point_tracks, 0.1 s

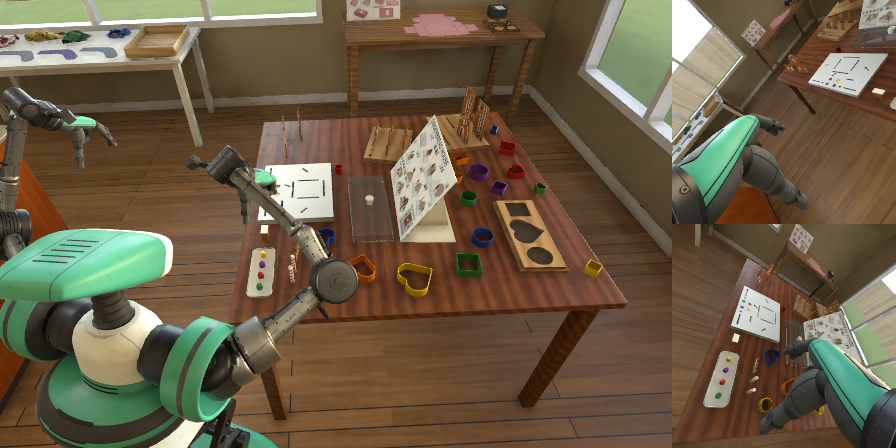R -203 -50 1055, 2 73 68, 33 -65 69, 96, tips 15 -12 123, 24 105 124, 6 106 125, -10 40 66, -21 39 59. L -663 -195 1138, 3 73 68, -33 65 -69, 96, tips 15 12 123, 24 -105 124, 6 -106 125, -10 -40 66, -21 -39 59. Base. Camera 1033, -3 -73 -68
0: (248.1, 164.8, 0.973)
1: (245.0, 218.0, 1.016)
2: (265.9, 190.1, 1.095)
3: (0.015, -0.012, 0.123)
4: (0.024, 0.105, 0.124)
5: (0.006, 0.106, 0.125)
6: (-0.010, 0.040, 0.066)
7: (-0.021, 0.039, 0.059)
10: (75.8, 112.6, 1.056)
11: (79.6, 163.8, 1.098)
12: (110.2, 141.6, 1.177)
13: (0.015, 0.012, 0.123)
14: (0.024, -0.105, 0.124)
15: (0.006, -0.106, 0.125)
16: (-0.010, -0.040, 0.066)
17: (-0.021, -0.039, 0.059)
base: (0.000, 0.000, 0.000)

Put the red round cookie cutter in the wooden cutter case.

0: (247.7, 164.5, 0.975)
1: (244.7, 217.6, 1.017)
2: (265.5, 189.8, 1.097)
4: (0.023, 0.106, 0.124)
7: (-0.021, 0.039, 0.060)
10: (75.8, 112.6, 1.059)
11: (79.6, 163.8, 1.100)
12: (110.2, 141.6, 1.180)
14: (0.023, -0.106, 0.124)
16: (-0.010, -0.040, 0.067)
17: (-0.021, -0.039, 0.060)
base: (0.023, 0.034, -0.011)
